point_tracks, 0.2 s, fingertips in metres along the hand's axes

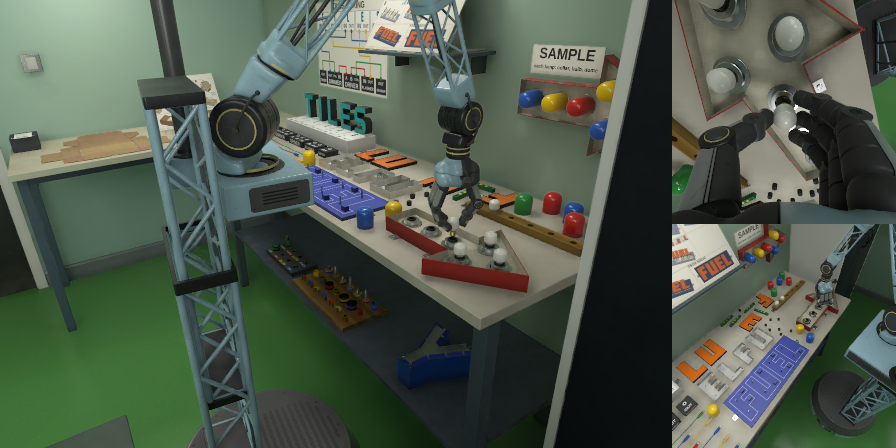R 319 -13 1264, 5 91 42, -100 3 4, 27, tips 0 -25 176, 30 20 177, 0 25 179, -30 18 177. Camera 630, -4 -91 -42
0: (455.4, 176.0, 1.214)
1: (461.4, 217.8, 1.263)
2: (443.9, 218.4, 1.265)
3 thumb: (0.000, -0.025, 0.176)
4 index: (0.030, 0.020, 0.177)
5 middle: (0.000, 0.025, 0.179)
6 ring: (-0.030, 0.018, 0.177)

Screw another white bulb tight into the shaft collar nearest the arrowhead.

0: (455.1, 179.7, 1.219)
1: (458.5, 221.3, 1.268)
2: (446.5, 221.7, 1.269)
3 thumb: (0.000, -0.023, 0.175)
4 index: (0.030, 0.022, 0.177)
5 middle: (0.000, 0.018, 0.177)
6 ring: (-0.030, 0.020, 0.177)
